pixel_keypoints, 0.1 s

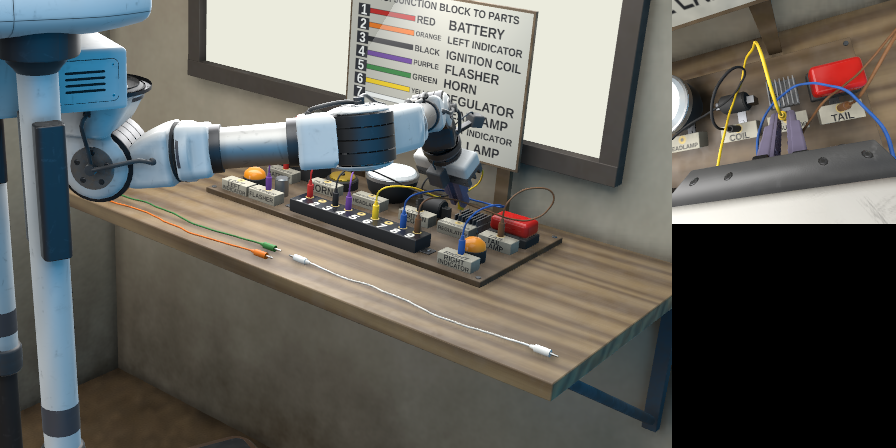R 228 -48 1950, 30 64 70, 77 27 -57, 10. Base. Camera 727, 5 -93 -36

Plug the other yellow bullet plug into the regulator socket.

R607395500617459499626464501 B500500500
